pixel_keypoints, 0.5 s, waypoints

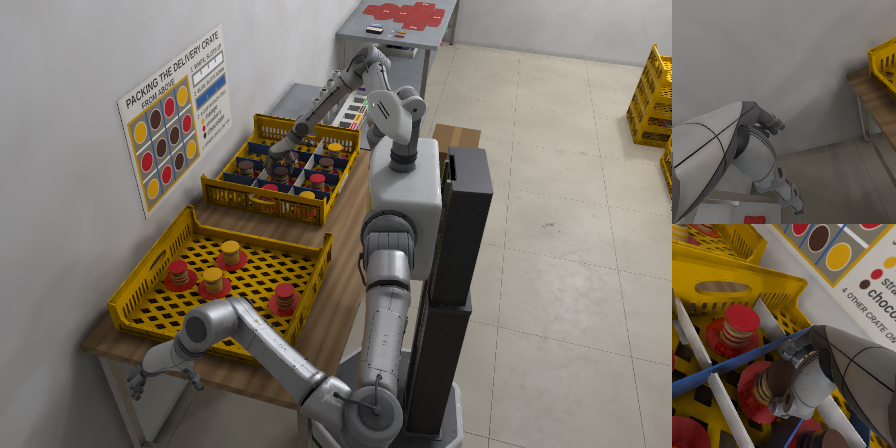R -216 -199 2150, -2 78 63, -98 11 -17, 50, tips 13 15 134, 26 82 135, 7 82 135, -11 46 60. L -349 336 1160, -2 78 63, 100 -2 6, 104, tips 9 10 133, 25 -112 135, 6 -113 135, -11 -113 131. Base. Camera 2032, 2 -78 -63

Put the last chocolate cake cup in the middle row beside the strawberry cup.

R443383500454421501433424499t500499500i500501500m500502500r500500500 L324682500364735500305738500 B500500500
